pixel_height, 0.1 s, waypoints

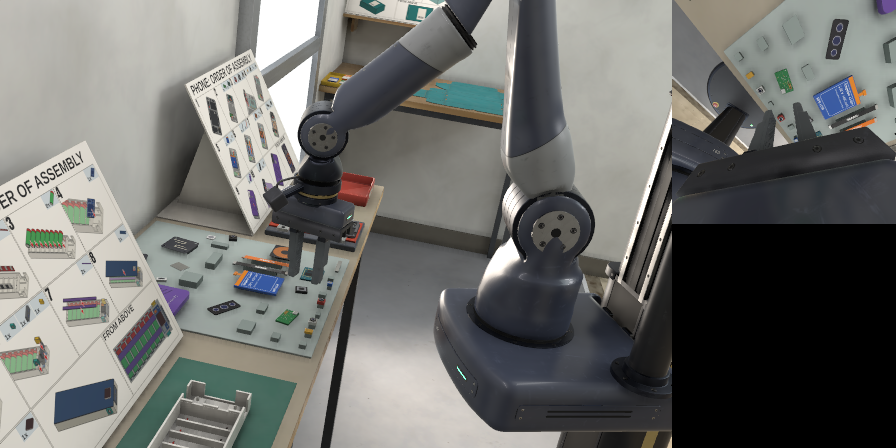R 24 510 1021, 1 100 1, -91 0 42, 28. Base. Camera 584, 5 39 92, 99 -14 0

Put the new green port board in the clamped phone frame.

R293284058499495500500 B500499500
